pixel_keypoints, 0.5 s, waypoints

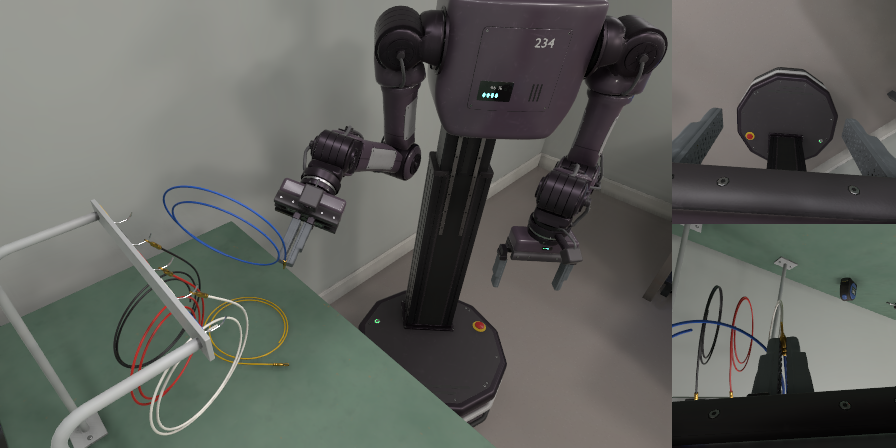R -78 52 709, -36 86 -36, 93 36 -5, 5. L 378 114 881, -2 79 61, -100 -5 3, 110. Camera 741, 2 -79 -61

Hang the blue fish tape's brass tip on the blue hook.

R496468410449556403457560383 L707514501
